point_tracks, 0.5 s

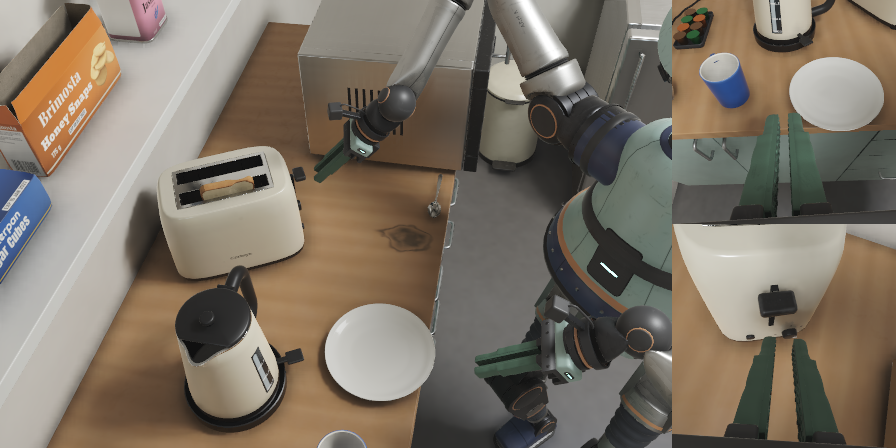R -31 -103 1329, -61 49 62, -1 -79 61, 15. L 216 207 975, -75 31 58, 19 -75 64, 7. Camera 1084, -6 -65 -75
0: (357.5, 136.5, 1.254)
1: (319.5, 177.5, 1.318)
2: (319.7, 164.6, 1.339)
10: (561.8, 348.5, 0.905)
11: (484.0, 356.7, 0.983)
12: (483.1, 373.2, 0.966)

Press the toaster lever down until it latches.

0: (341.5, 133.7, 1.234)
1: (300.5, 170.0, 1.301)
2: (302.9, 159.4, 1.320)
10: (561.7, 348.5, 0.905)
11: (483.9, 356.3, 0.984)
12: (483.0, 373.7, 0.965)
